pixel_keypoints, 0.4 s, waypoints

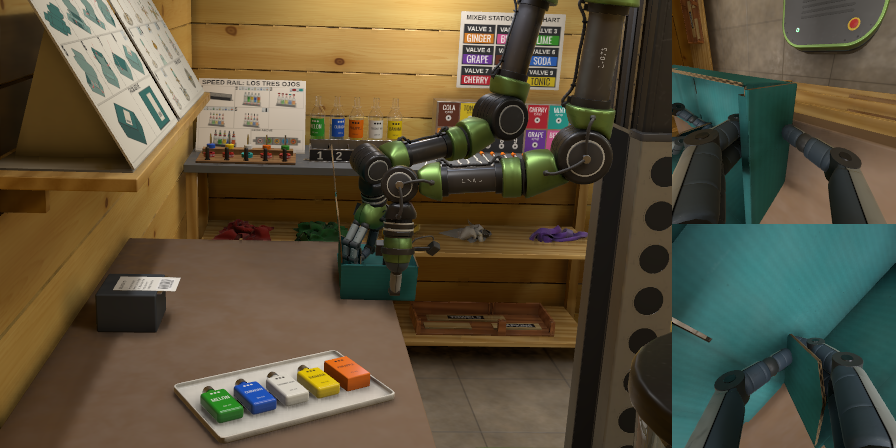R 46 89 1969, -32 95 4, -56 -15 -81, 0, tips 0 1 141, 12 14 147, -12 12 147. L 116 130 1766, -4 71 71, 0 71 -71, 17, tips 0 6 142, 12 -28 146, -12 -27 146. Base. Camera 1422, 3 -96 -27

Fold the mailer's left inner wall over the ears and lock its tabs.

R534488501521563502516562502t500524484i500469485m500473486 L558517517555602498553578510t500523503i500504501m500503501 B500500500
